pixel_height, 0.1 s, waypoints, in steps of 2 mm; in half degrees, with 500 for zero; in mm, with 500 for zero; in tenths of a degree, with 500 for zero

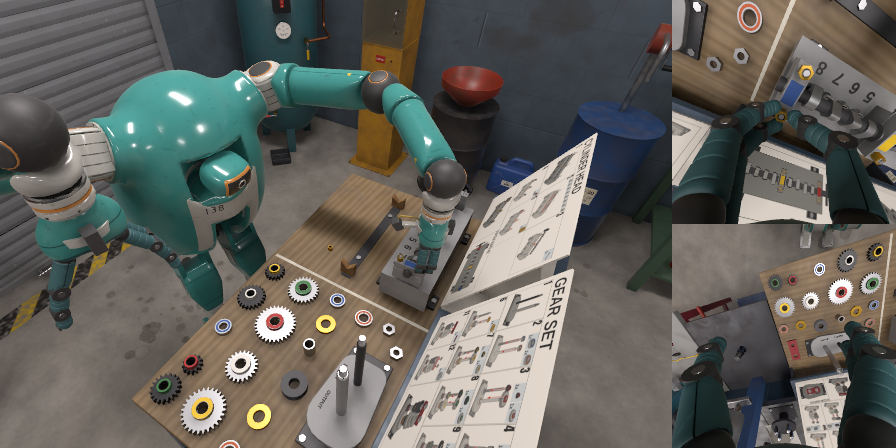R -291 424 315, 0 100 0, 69 0 72, 126, tips 0 -75 146, 12 74 147, -12 74 147. L 199 653 549, -1 100 0, 13 0 99, 5, tips 0 12 146, 12 -11 147, -12 -8 147. Base. Camera 1629, 1 70 72, 100 -1 0

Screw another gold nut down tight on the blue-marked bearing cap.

R120284602500500500500 L421262488500529500495t500498500i500502499m500504499 B499500500
